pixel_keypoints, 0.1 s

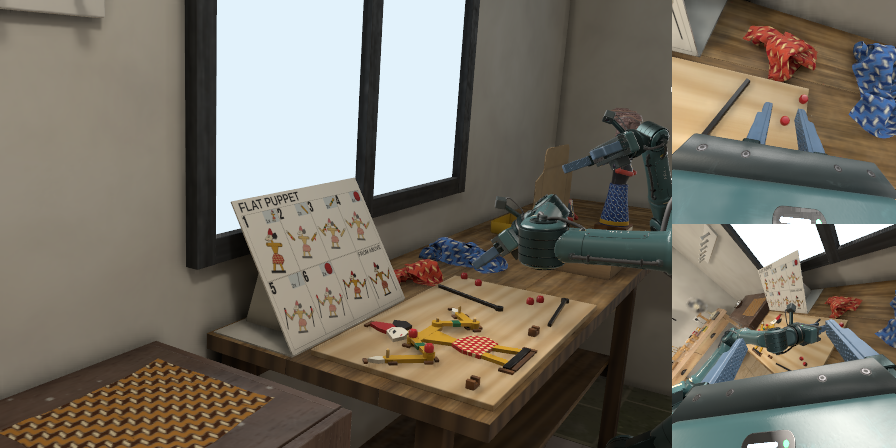R 577 -147 1671, -91 32 -27, -22 19 96, 110. L 347 89 1693, -63 56 54, 56 -16 81, 33. Base. Camera 514, 4 -98 -22

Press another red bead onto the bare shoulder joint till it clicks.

R783383500 L682520507649558507641565507 B500500500
